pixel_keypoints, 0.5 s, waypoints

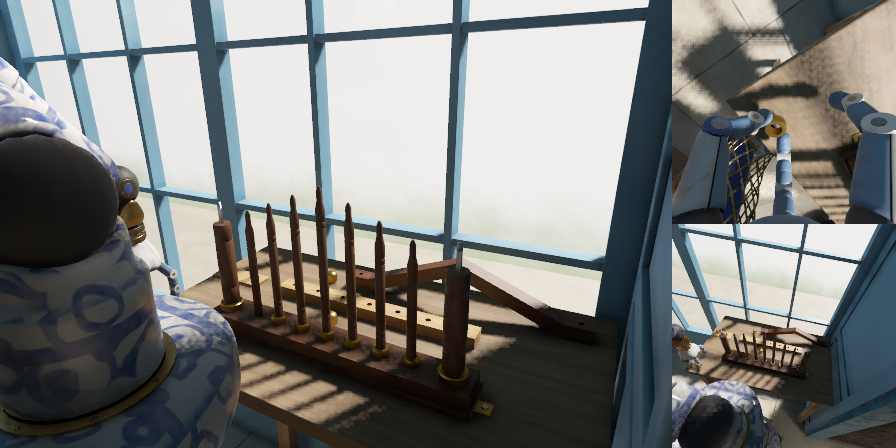R -364 168 881, 6 93 37, 100 -5 -5, 56, tips 0 -24 146, 55 31 147, -18 10 147. Base. Camera 473, -4 -94 -34

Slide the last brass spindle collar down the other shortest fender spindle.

R324423428321519431354517434t500505499i500500500m504494497
